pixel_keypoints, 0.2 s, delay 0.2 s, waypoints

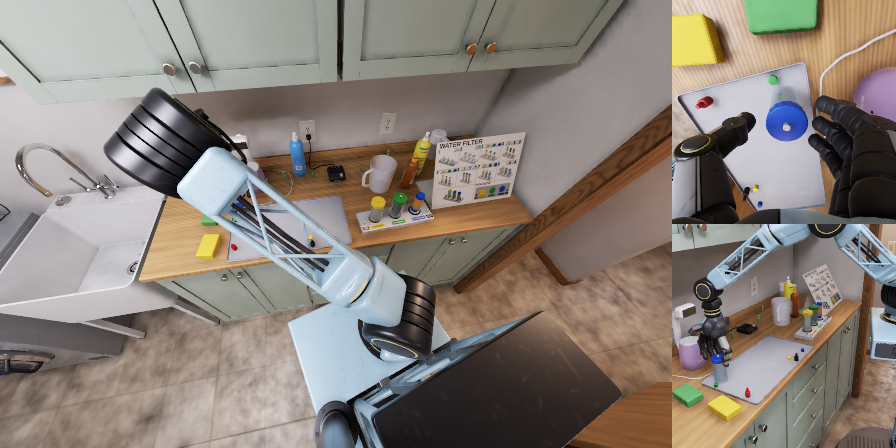R -416 -94 949, 0 58 82, 12 -81 57, 78, tips 0 -51 176, 30 50 178, 0 50 178, -30 49 178. Camera 1732, 0 -58 -81

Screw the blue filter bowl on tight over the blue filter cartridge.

R390434500398475508405456492t500514500i500486500m500486500r500486500
